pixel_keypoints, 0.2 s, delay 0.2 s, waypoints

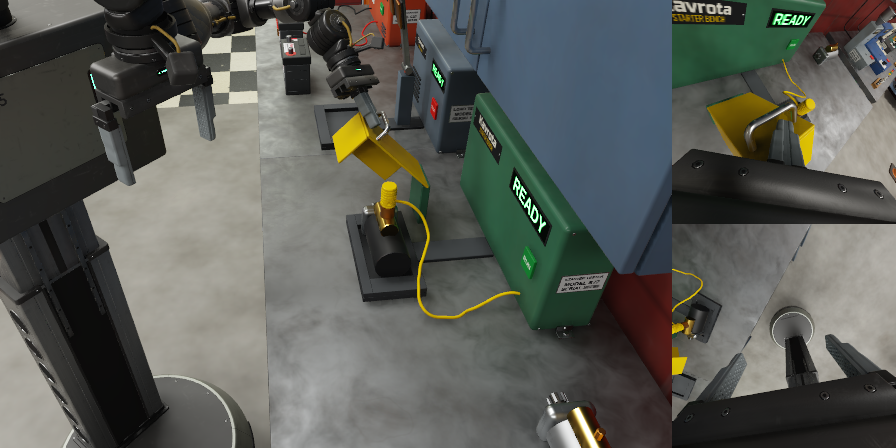R -198 -87 666, -1 76 65, -61 51 -60, 110. L 78 -213 1172, 45 89 -4, -60 26 -76, 0. Camera 854, 0 -76 -65

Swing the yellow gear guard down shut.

R312244500 L489314528504393532510391531
